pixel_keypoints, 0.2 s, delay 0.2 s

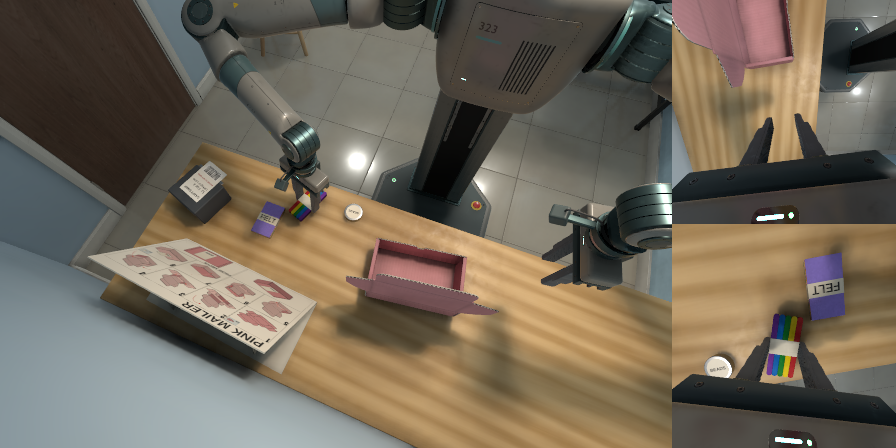R -82 -65 995, -1 45 89, -75 -59 29, 50. L 425 89 686, 5 39 92, 25 -90 36, 40. Base. Camera 1753, -5 -39 -92

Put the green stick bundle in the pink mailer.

R467417461479464466462446465 L749537500 B500500500
